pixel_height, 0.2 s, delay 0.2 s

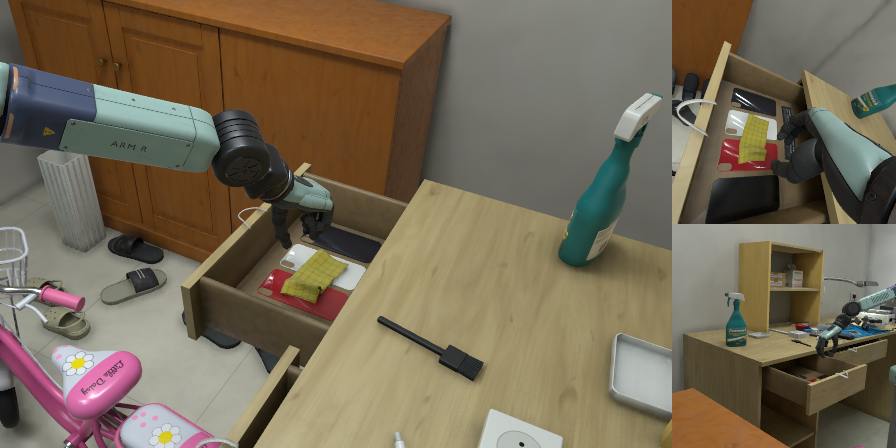R -24 576 713, 1 100 1, 76 -1 65, 31, tips 15 24 125, 24 70 125, 6 70 125, -10 40 66, -21 39 60. Camera 720, 4 61 79, 100 -6 0

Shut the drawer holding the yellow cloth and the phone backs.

R268227147493502485492t500506499i500496500m500497500r500500500l500500500
